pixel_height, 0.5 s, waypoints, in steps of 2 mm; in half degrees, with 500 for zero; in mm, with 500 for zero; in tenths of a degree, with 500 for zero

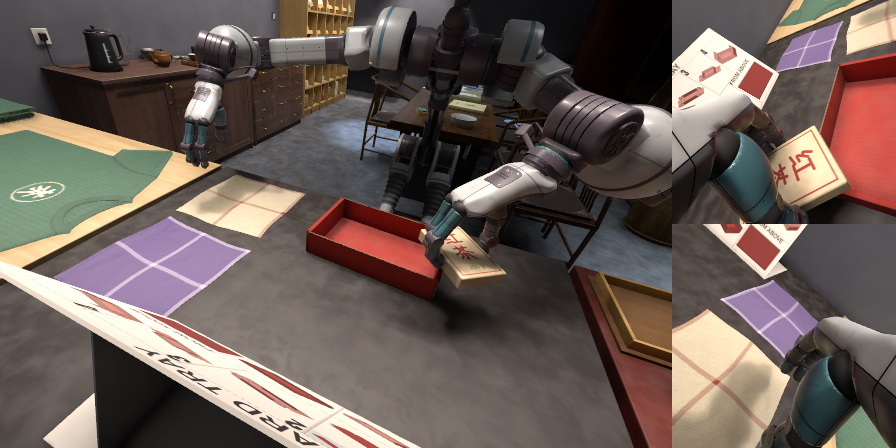R -299 330 769, -1 100 3, -20 3 -98, 75, tips 21 10 153, 30 105 154, 6 106 154. L 244 314 413, -1 100 -1, 96 1 26, 80, tips 21 -5 153, 30 -104 155, 6 -105 154. Base. Camera 1271, 5 56 83, 100 -10 0

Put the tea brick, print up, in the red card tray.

R210152470500500500499t500501500i500500500m500500500 L416222472500567500485t502479500i500514499m500508499 B500500500
